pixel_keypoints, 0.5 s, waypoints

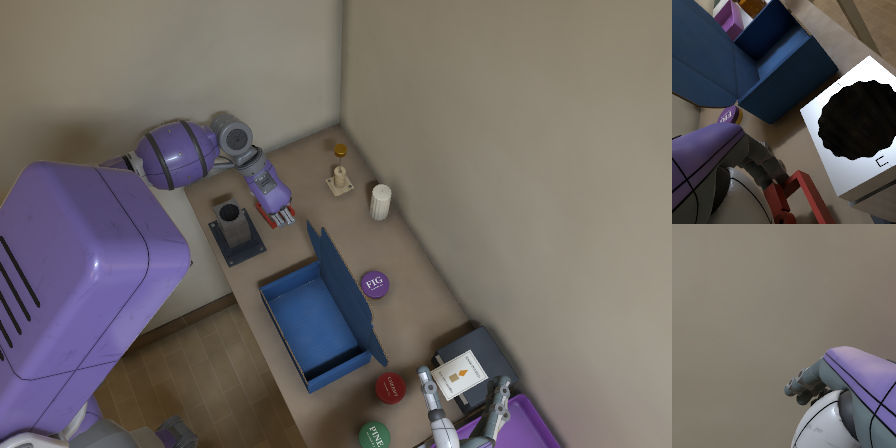R 170 208 787, 7 -92 38, 95 18 26, 96, tips 15 -12 123, 21 106 124, 4 106 125, -13 107 122. L -133 -34 1285, 8 26 96, -61 -75 25, 60, tips 15 -7 124, 23 -82 125, 7 -81 125, -10 -41 58. Base. Camera 1177, 1 -46 -89

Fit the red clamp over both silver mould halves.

R627868500 L428446492430455491447489494t503459491i498522496m499521494r500498498 B500500500
